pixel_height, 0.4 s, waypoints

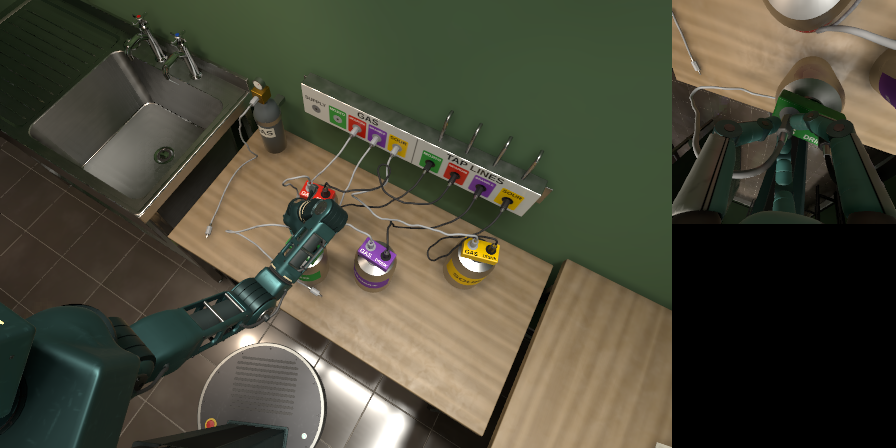R -137 1048 433, -25 97 -4, 67 14 -73, 12, tips 0 -13 149, 15 9 151, -12 7 150. Base. Camera 1293, -2 91 41, 100 2 0

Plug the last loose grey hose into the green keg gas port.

R296234246500499493488t500504499i492495496m509495496 B500500500
